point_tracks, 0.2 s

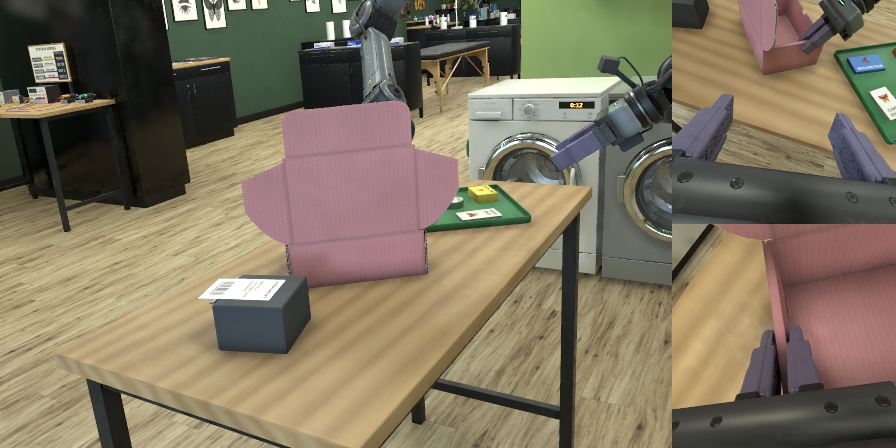R 145 -11 1274, 12 88 -46, -99 11 -5, 13. L 378 -115 1095, -74 50 45, 36 -27 89, 94. Base. Camera 460, -9 -95 -30
0: (399.7, 165.2, 1.329)
1: (418.5, 216.6, 1.275)
2: (401.6, 218.5, 1.274)
10: (631.0, 112.1, 1.041)
11: (564.5, 147.6, 1.146)
12: (560.7, 159.7, 1.044)
base: (0.000, 0.000, 0.000)

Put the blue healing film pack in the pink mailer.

0: (411.7, 164.9, 1.325)
1: (422.5, 217.4, 1.269)
2: (411.9, 218.1, 1.270)
